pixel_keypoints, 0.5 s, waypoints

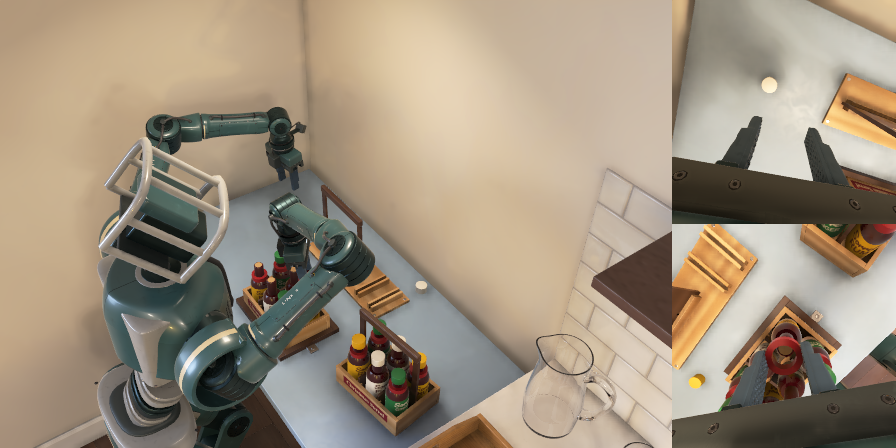R -72 123 1754, 19 75 64, -7 66 -75, 38. L -136 -124 2067, 8 71 70, 66 49 -58, 50. Base. Camera 1440, -2 -75 -66

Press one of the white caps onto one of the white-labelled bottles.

R458520500471562498468585502 L451406546462462543446446542 B500500500
